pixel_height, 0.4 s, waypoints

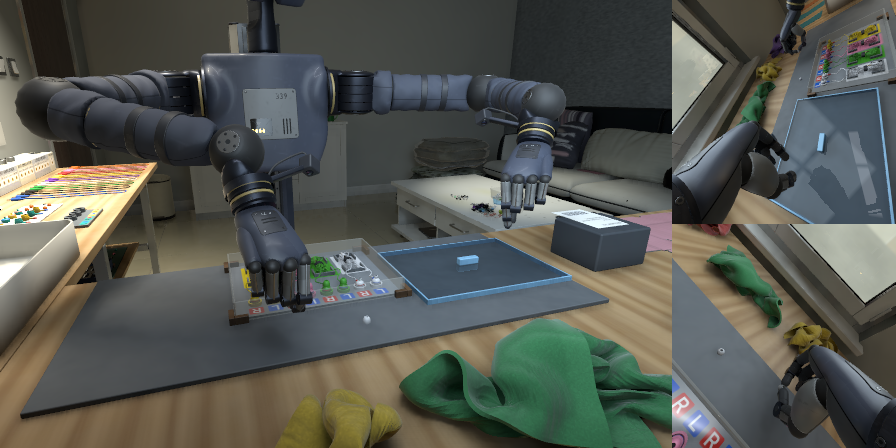R -66 268 475, 0 100 0, 53 0 -85, 0, tips 18 36 106, 19 54 108, 7 45 62, -10 42 56, -22 42 51. L 310 219 704, 0 100 0, 54 0 84, 7, tips 15 -31 125, 16 -63 126, 6 -43 74, -10 -40 66, -21 -39 59. Base. Camera 324, -1 30 95, 100 2 0

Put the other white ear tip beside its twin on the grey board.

R323322021500500500500t501508496i501493496m500500500r500500500l501499501 L510217104500500500500t499501500i500501500m500500499r500500500l501500499 B500500500
